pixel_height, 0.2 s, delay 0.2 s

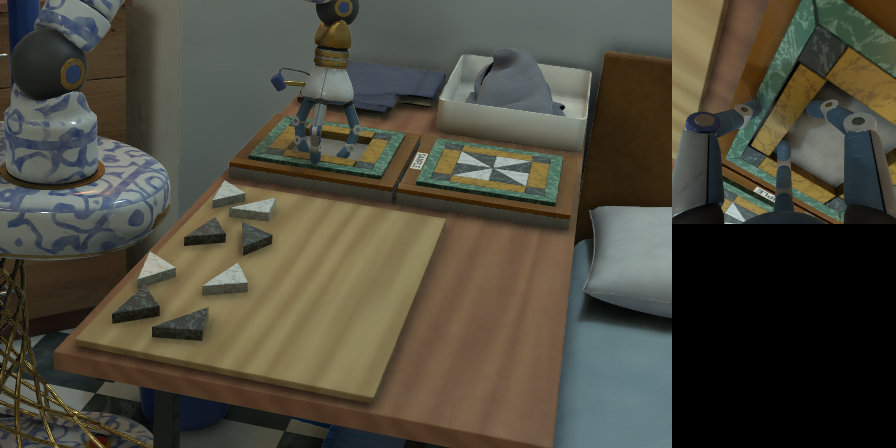R 23 677 1835, -5 98 -19, 23 19 95, 59, tips 0 -38 146, 32 19 147, -33 19 147. Base. Camera 723, 3 40 91, 100 -7 0

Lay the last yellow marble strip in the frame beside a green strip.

R319152046499500500499t500500500i500499499m501500500 B500500500
